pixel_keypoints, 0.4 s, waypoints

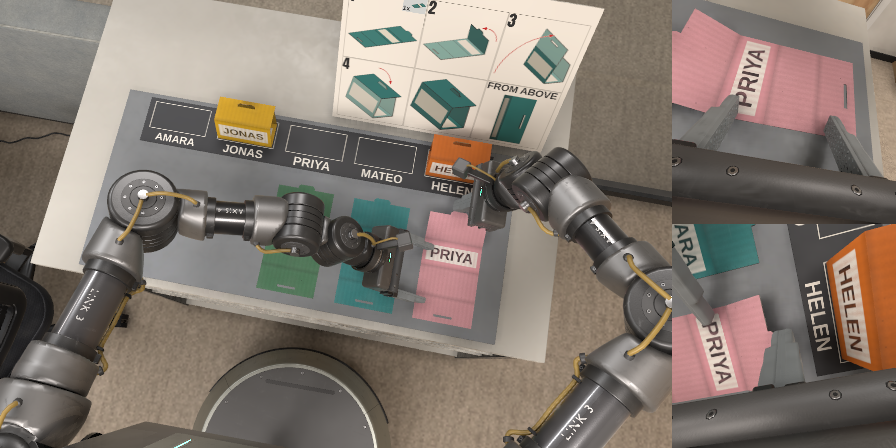R 234 -34 1089, -32 14 94, 19 -96 21, 0. L 160 90 1084, 77 29 57, -20 96 -22, 90. Base. Camera 1879, -1 -23 -97

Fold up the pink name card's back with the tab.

R658453521621480519623465519 L538545504578614505588528505 B500500500
